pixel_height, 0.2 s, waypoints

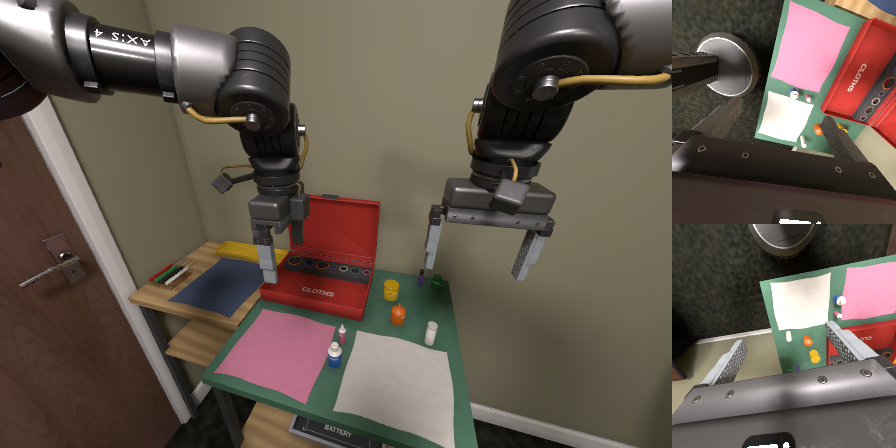R 200 216 298, 0 100 0, -98 0 22, 110. L -90 248 374, 0 100 0, 22 0 98, 110. Base. Camera 612, 0 45 89, 100 0 0

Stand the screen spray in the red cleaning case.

R461269383504475498460 L285253364
